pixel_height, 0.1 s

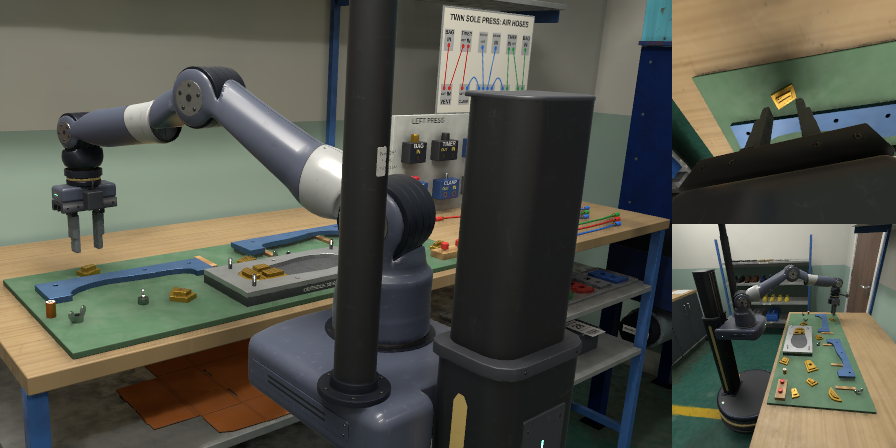R -477 381 1290, 0 100 0, 69 0 73, 35. Base. Camera 457, 1 24 97, 100 -4 0

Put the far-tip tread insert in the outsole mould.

R086246069 B500500500
